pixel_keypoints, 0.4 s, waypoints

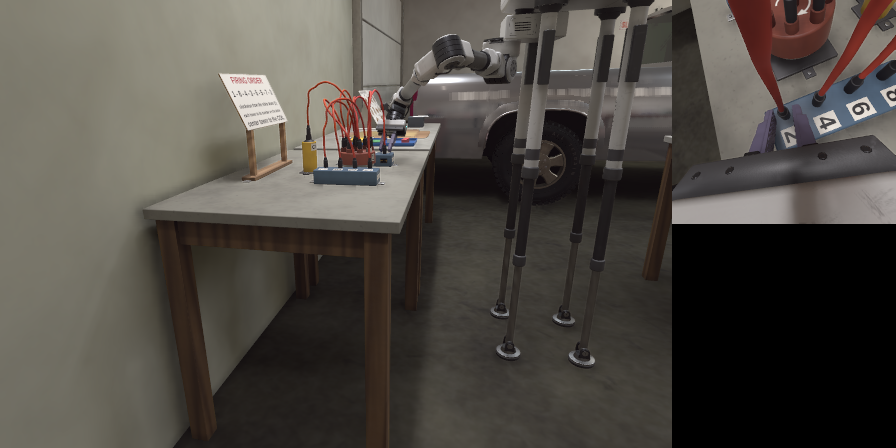R 191 -292 1641, -29 89 -35, -90 -13 43, 24. Base. Camera 1102, -3 -95 -31

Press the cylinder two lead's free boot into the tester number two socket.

R560330518 B500500500
